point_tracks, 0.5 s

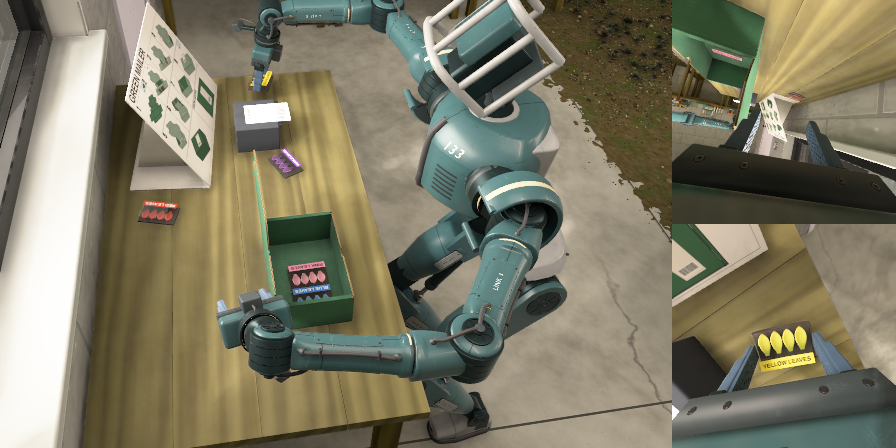R -209 -406 1833, -19 65 74, 15 -72 68, 75. L -160 134 1137, -32 -22 92, -93 24 -27, 63. Base. Camera 1111, 3 -69 -73
0: (265.0, 40.6, 1.744)
1: (256.1, 87.3, 1.800)
2: (263.8, 67.7, 1.865)
10: (257.1, 326.0, 1.026)
11: (218.7, 307.5, 1.125)
12: (265.4, 294.3, 1.148)
base: (0.000, 0.000, 0.000)

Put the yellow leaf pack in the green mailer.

0: (264.5, 33.0, 1.644)
1: (253.8, 82.0, 1.702)
2: (266.6, 62.5, 1.765)
10: (257.1, 326.3, 1.026)
11: (218.7, 307.8, 1.125)
12: (265.4, 294.5, 1.147)
